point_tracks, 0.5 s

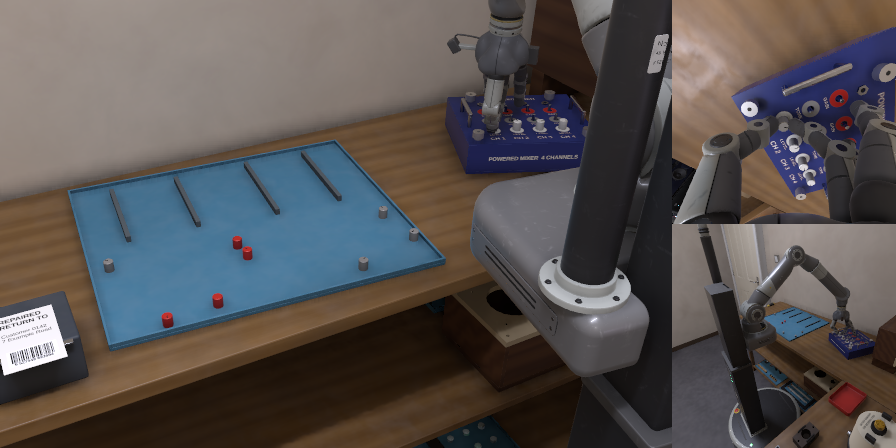R 309 -209 1514, 1 82 58, 36 -54 76, 11, tips 0 -19 176, 30 95 176, 0 15 177, -30 97 176. Base. Camera 1549, 0 -84 -55
0: (500.6, 58.1, 1.445)
1: (492.2, 119.5, 1.502)
2: (495.4, 112.5, 1.526)
3: (0.000, -0.019, 0.176)
4: (0.030, 0.095, 0.176)
5: (0.000, 0.015, 0.177)
6: (-0.030, 0.097, 0.176)
base: (0.000, 0.000, 0.000)

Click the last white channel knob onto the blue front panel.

0: (501.4, 53.9, 1.440)
1: (492.7, 116.0, 1.496)
2: (496.4, 108.3, 1.523)
3: (0.000, -0.021, 0.175)
4: (0.030, 0.098, 0.175)
5: (0.000, 0.017, 0.177)
6: (-0.030, 0.100, 0.174)
